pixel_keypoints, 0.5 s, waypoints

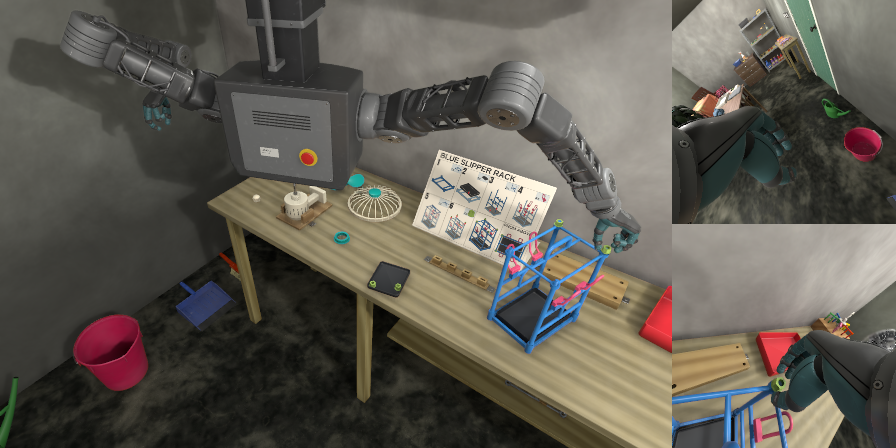R 703 56 1131, 3 78 63, 100 1 -6, 29, tips 15 25 125, 24 69 125, 6 69 126, -10 41 66. L -566 -326 1422, 2 78 63, 56 -53 63, 26, tips 15 -26 124, 24 -68 126, 6 -67 125, -10 -40 66. Base. Camera 1078, -3 -78 -63

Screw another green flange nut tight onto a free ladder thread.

R787475500761530500776531501t500506500i500495500m500494500r500500500 L316296500333344502319354498t500501500i500499500m500499500r500500500 B500500500
